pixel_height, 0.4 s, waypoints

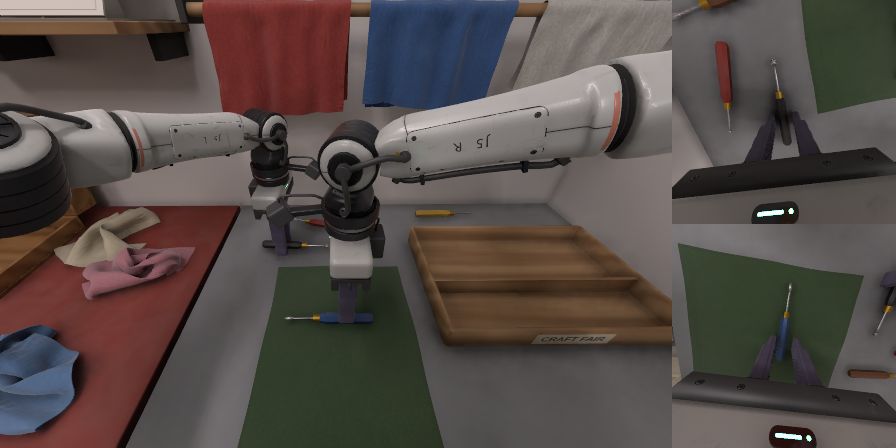R 17 369 269, 0 100 1, 0 -1 100, 30. L -119 398 456, 0 100 4, -6 4 -100, 32. Base. Camera 411, 0 60 80, 100 0 0

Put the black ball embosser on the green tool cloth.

R377268092499500500508 L283243013499500500492 B500500500
